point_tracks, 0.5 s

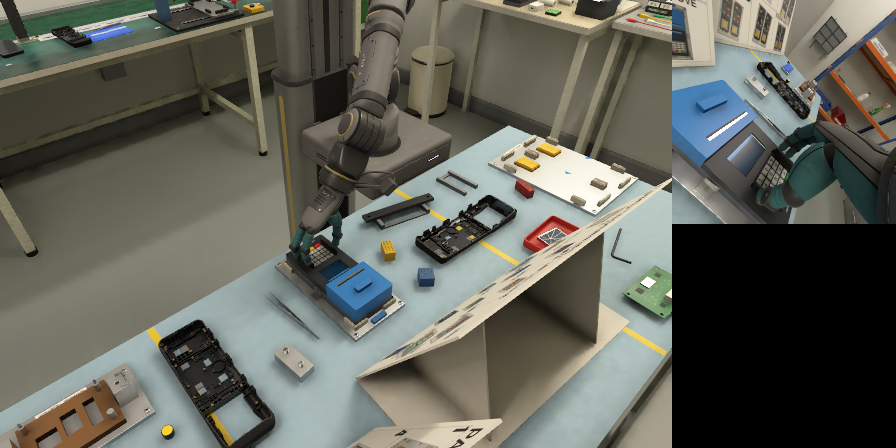R -27 46 843, 2 76 65, -76 43 -49, 53, tips 13 5 104, 18 71 105, 3 72 105. Base. Camera 637, -2 -76 -64
0: (316.6, 194.2, 0.766)
1: (335.5, 239.7, 0.861)
2: (303.0, 258.7, 0.825)
3: (0.013, 0.005, 0.104)
4: (0.018, 0.071, 0.105)
5: (0.003, 0.072, 0.105)
base: (0.000, 0.000, 0.000)

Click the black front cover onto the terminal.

0: (301.1, 143.9, 0.738)
1: (324.7, 195.4, 0.836)
2: (285.6, 215.8, 0.795)
3: (0.013, 0.000, 0.104)
4: (0.018, 0.078, 0.105)
5: (0.003, 0.078, 0.105)
